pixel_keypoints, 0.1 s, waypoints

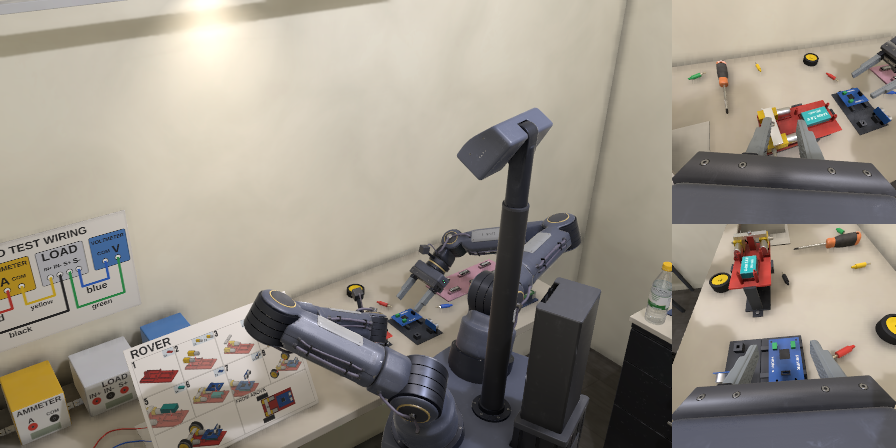R 219 231 2037, -63 77 -7, -56 -38 74, 70. L 46 275 1803, -17 14 98, 98 -10 19, 34. Base. Camera 1232, -1 -88 -47

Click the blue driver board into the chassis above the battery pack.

R594581505579638505560617505 L526654500526652500506655500 B500500500
